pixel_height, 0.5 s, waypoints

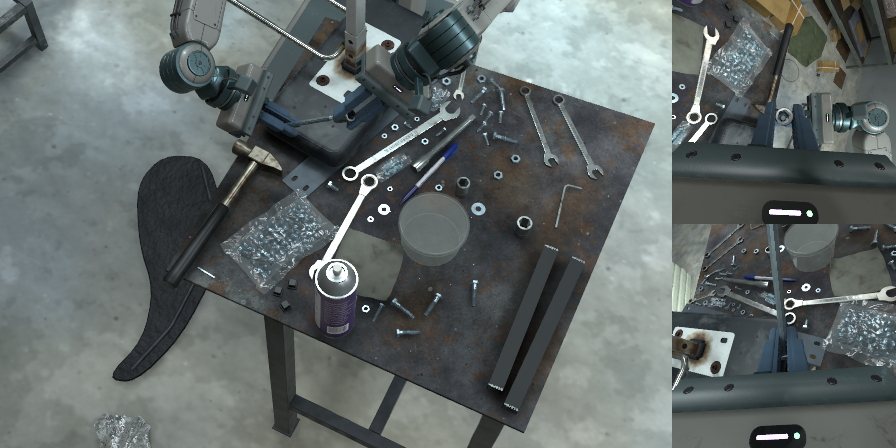R -42 1525 964, 77 62 -11, -31 22 -92, 6. L 47 1391 899, -67 72 -17, -74 -64 21, 18. Camera 1671, 2 89 46, 100 -2 0

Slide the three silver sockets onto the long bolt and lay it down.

R290125146500500500494 L335117258500500500483
